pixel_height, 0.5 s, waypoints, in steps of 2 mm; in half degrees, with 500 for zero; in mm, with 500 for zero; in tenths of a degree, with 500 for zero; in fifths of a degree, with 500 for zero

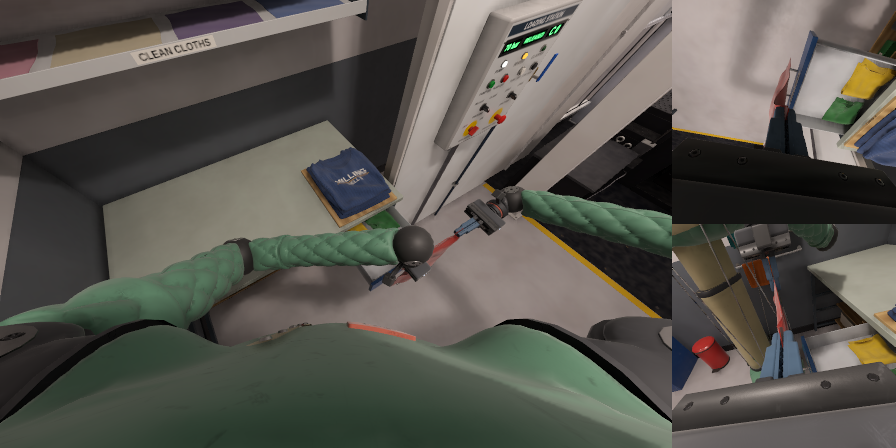R 402 642 363, -86 24 -46, -47 0 88, 2. L 212 651 248, 21 97 13, -53 0 85, 2. Base. Head 0 58. Camera 1664, 0 85 52, 100 1 0

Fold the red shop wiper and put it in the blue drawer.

R450236486500499499501 L400269482501500498501 B500500500 E500499
